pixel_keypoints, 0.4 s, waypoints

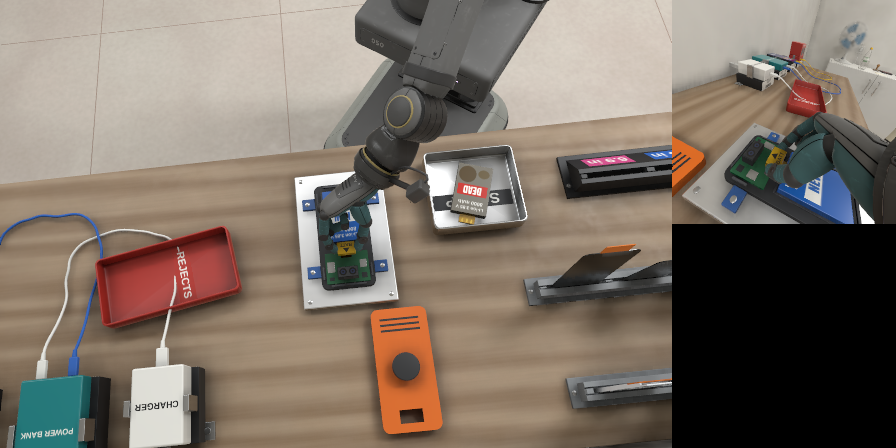R 14 31 780, 10 79 60, -99 11 2, 12, tips 14 22 104, 14 55 105, 5 38 53. Camera 1588, -5 -35 -94

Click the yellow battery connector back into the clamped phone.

R500433517514534515501536514t501517495i502482494m500500500
